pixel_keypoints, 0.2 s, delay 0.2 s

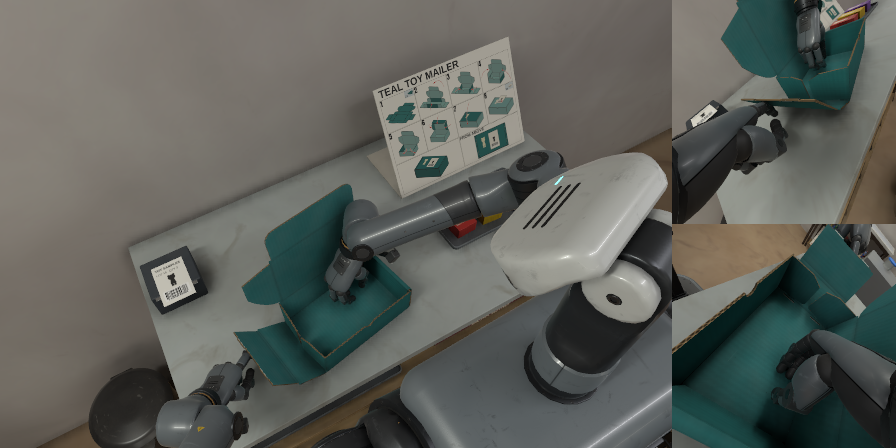R 45 155 1206, 30 41 86, -72 68 -8, 22, tips 16 27 123, 25 65 124, 6 66 124, -13 40 67. L -185 349 1051, 24 56 79, -4 82 -57, 0, tips 34 -82 88, 32 -130 106, 6 -40 65, -13 -37 59. Base. Camera 1074, -7 -61 -79

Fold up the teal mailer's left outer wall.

R504577510528588510511615509t500500500i504536500m500500500r500499500 L392722517414748523416734520t500500500i500500499m500501501r500501501 B500500500
